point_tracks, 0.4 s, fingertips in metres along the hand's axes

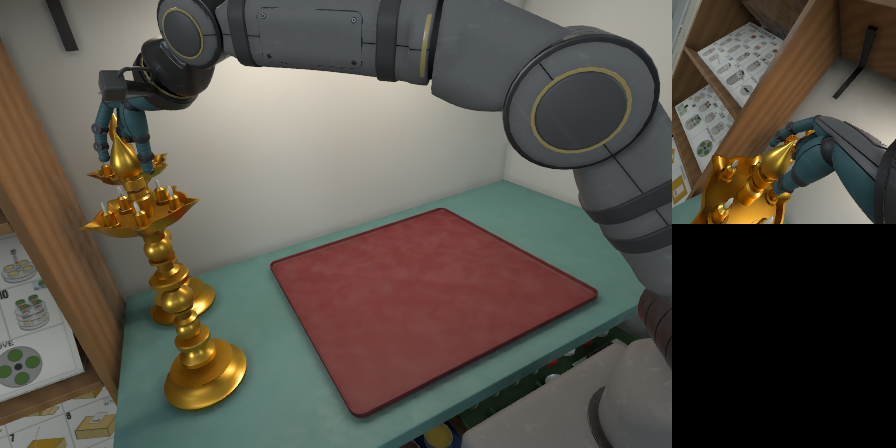R -266 -83 461, -31 82 49, -75 -53 40, 18, tips -4 16 105, 29 57 106, 6 37 59. Base. Camera 1378, -10 -88 -47
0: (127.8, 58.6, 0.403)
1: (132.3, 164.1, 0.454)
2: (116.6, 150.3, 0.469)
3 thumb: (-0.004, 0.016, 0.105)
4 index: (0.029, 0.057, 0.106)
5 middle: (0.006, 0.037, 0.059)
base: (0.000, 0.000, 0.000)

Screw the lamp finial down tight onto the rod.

0: (128.1, 58.6, 0.403)
1: (128.5, 160.6, 0.457)
2: (120.3, 153.4, 0.465)
3 thumb: (0.008, 0.031, 0.105)
4 index: (0.021, 0.042, 0.102)
